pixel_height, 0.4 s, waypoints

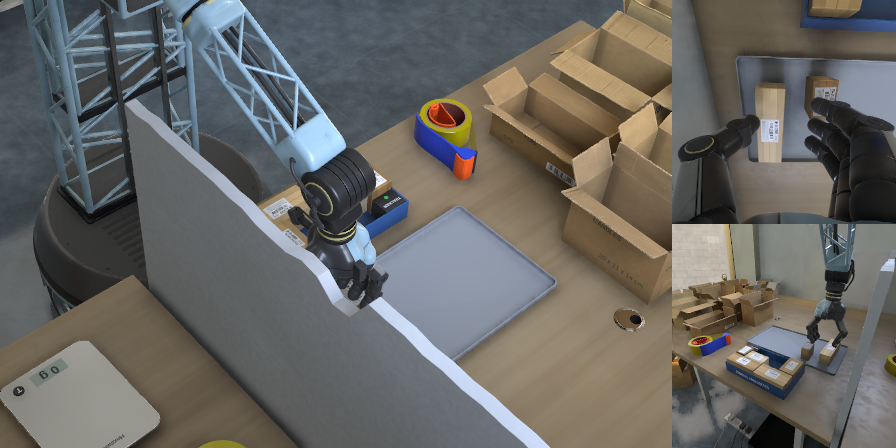R 47 1343 1101, 1 100 3, 77 -3 64, 65, tips 0 -45 176, 30 43 178, 0 43 178, -30 43 178. Base. Camera 1448, 3 72 69, 100 -4 0

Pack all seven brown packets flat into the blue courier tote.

R350341095500500499501t500500500i500500500m500500500r500500500 B500500500
